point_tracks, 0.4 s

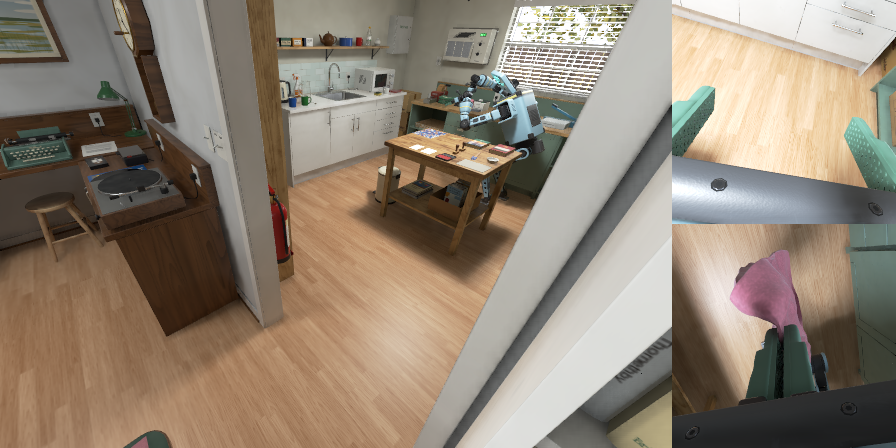R 1470 -1379 3091, 1 75 66, 76 -44 49, 3. L 1222 -1297 3033, -62 12 78, 69 -39 61, 108. Base. Camera 1604, 3 -82 -57
0: (471.7, 86.4, 3.011)
1: (467.7, 98.3, 3.085)
2: (468.7, 97.9, 3.097)
10: (458.4, 98.1, 2.940)
11: (450.4, 102.6, 3.072)
12: (445.1, 104.1, 2.994)
base: (0.000, 0.000, 0.000)

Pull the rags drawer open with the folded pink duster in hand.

0: (471.9, 86.4, 3.009)
1: (467.9, 98.2, 3.084)
2: (468.8, 97.8, 3.094)
10: (458.6, 98.0, 2.938)
11: (450.6, 102.5, 3.070)
12: (445.3, 104.0, 2.992)
base: (0.019, 0.000, 0.003)
